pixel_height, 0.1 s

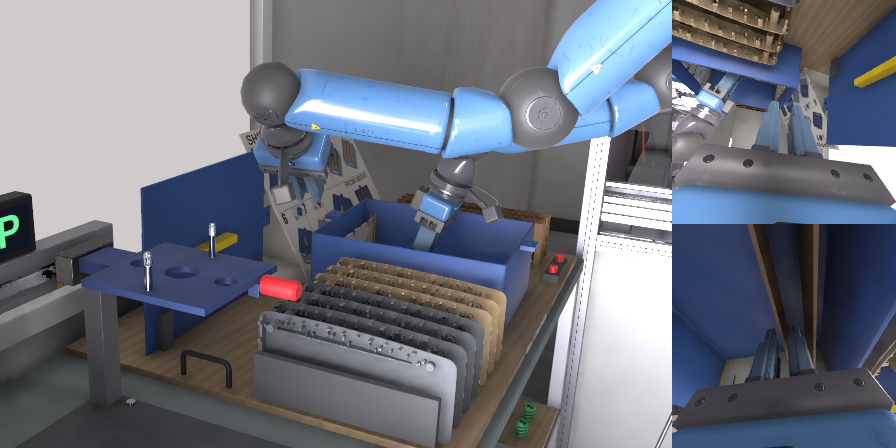R 158 442 1253, -28 95 13, -40 1 -92, 16. L -29 291 1100, 20 71 68, -96 0 28, 16. Base. Camera 549, 1 30 95, 100 -3 0

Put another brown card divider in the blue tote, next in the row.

R421235142 L308188258 B500500500
